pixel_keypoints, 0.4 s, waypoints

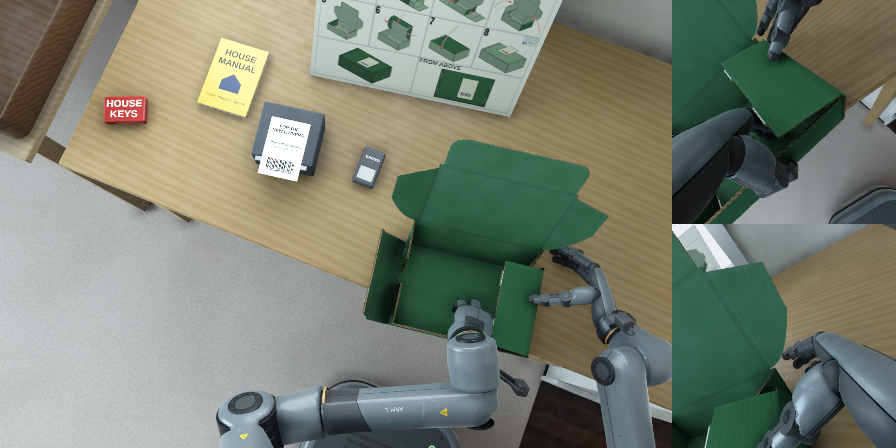R 388 89 1054, -81 -23 53, 51 -72 47, 96, tips 14 -14 121, 29 107 123, 6 107 124, -18 107 121. L 241 222 1064, -8 50 86, -36 79 -49, 50, tips 25 -44 120, 29 -106 123, 6 -114 122, -18 -107 121. Base. Camera 1888, 0 -16 -99

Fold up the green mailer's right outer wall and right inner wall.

R770593518692609507706531505t501506501i500500500m500499501r500501500 L645640513622700509630656508t501497499i500500500m500498501r500500500 B500500500
